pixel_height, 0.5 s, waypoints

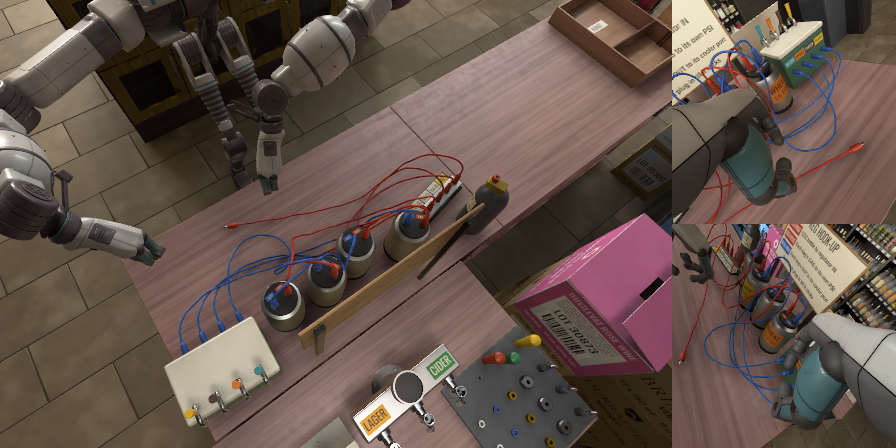R -417 856 292, 0 100 0, 98 0 -21, 11, tips 24 36 133, 26 80 135, 9 55 93. L -162 981 567, -11 99 -2, -18 0 98, 11, tips 24 -36 133, 26 -80 135, 9 -55 93. Base. Camera 1184, 4 91 40, 100 -4 0

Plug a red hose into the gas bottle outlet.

R141253328500500500499t500500500i500500500m500500500 L240203140499495502499t500500500i500500500m499500499 B500500500
